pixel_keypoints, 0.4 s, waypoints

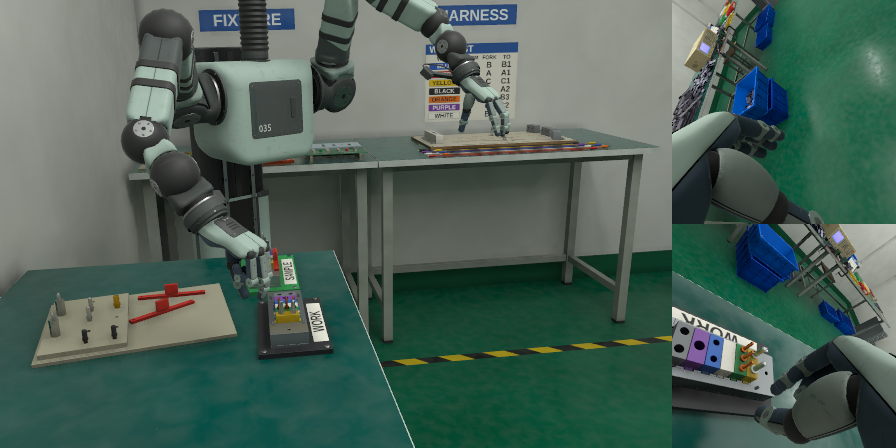R -121 99 897, 10 96 24, 89 2 -45, 6, tips 13 26 104, 13 52 106, 5 37 63, -8 34 55. L 316 -207 1352, 2 96 28, -66 -19 73, 81, tips 13 10 103, 18 -89 104, 3 -89 105, -11 -90 102. Base. Camera 416, -3 -96 -27

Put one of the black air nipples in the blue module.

R299496495305614496323615497t500499500i500502499m500500500r500500499 L644274500624356500661361500 B500500500
